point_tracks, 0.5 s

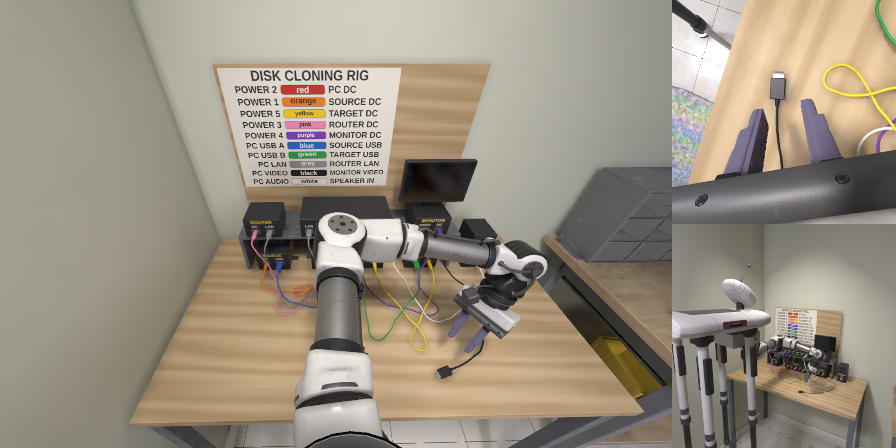R 288 265 575, -34 87 37, -55 -50 67, 32. Base. Camera 668, 0 -79 -61
0: (490.3, 299.2, 0.531)
1: (470.9, 348.0, 0.558)
2: (450.9, 329.8, 0.592)
base: (0.000, 0.000, 0.000)

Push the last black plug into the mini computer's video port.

0: (489.1, 326.8, 0.532)
1: (463.2, 370.0, 0.566)
2: (448.0, 348.3, 0.605)
